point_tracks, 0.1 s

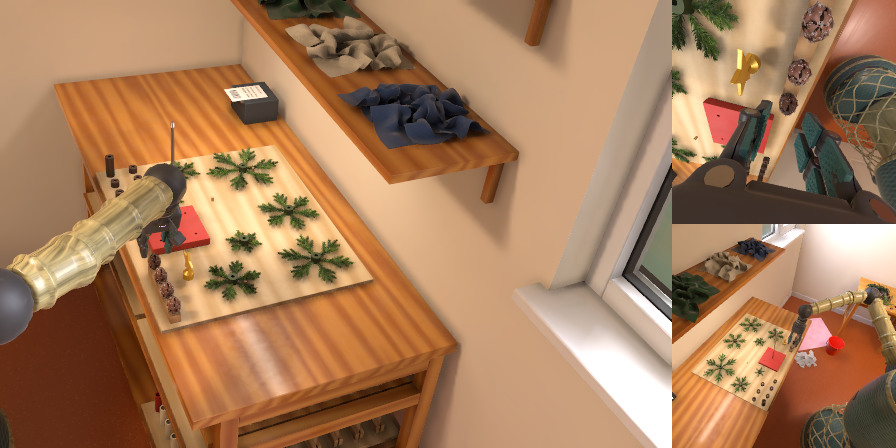R -403 41 1768, -27 51 81, -90 17 -41, 42. Camera 2084, 12 -79 -61
0: (158.4, 213.2, 1.670)
1: (167.4, 239.0, 1.780)
2: (139.8, 244.0, 1.755)

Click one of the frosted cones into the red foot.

0: (158.6, 217.9, 1.677)
1: (167.5, 243.3, 1.788)
2: (140.0, 248.3, 1.763)
